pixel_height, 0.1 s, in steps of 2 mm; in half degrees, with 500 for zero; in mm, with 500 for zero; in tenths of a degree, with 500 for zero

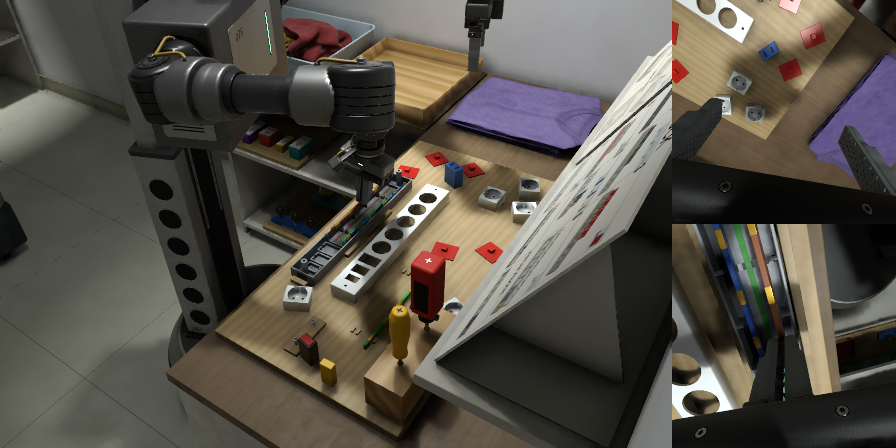R 4 827 1086, -10 99 7, -80 -13 58, 4. L 253 571 1221, 0 100 0, 27 0 96, 110. Base. Camera 1659, -4 64 77, 100 7 0

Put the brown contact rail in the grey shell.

R362203407500500500497 L475052544 B500500500
